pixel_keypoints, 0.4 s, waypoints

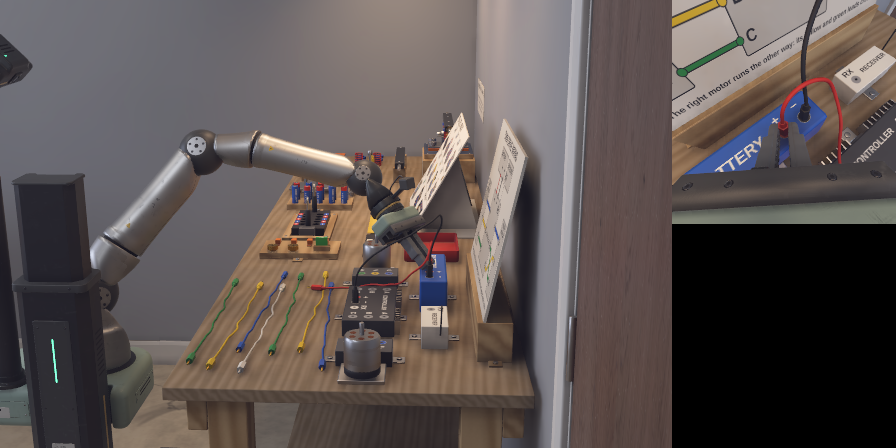R 185 78 1934, 56 79 -26, -64 20 -74, 10. Base. Camera 670, -2 -97 -26

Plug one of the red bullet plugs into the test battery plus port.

R555486500594549503582557497 B500500500
